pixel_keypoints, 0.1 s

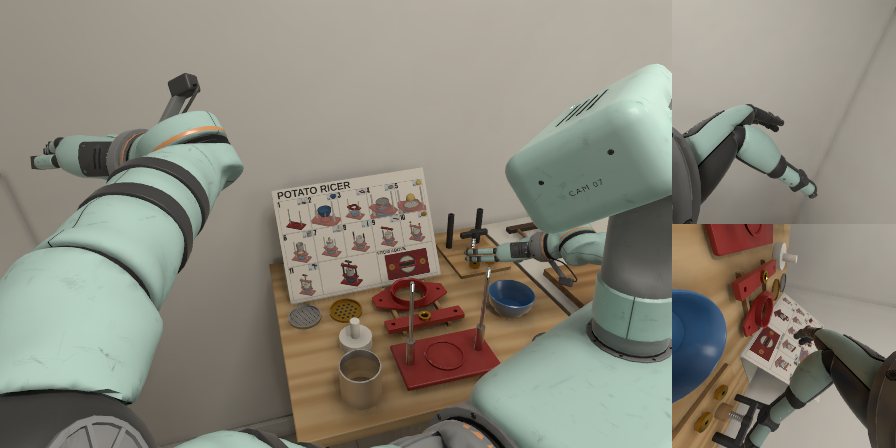R 380 77 1035, -7 13 99, -100 2 -7, 81, tips 12 -31 89, 18 110 90, 3 110 91. L -284 -81 515, -36 -9 93, 93 -5 36, 81, tips 13 10 103, 18 -89 104, 3 -89 105. Base. Camera 745, -7 -86 -50

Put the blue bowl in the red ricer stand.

R685553506689577490646575504t500500500i500501500m500500500 L244387500308398500214397500 B500500500
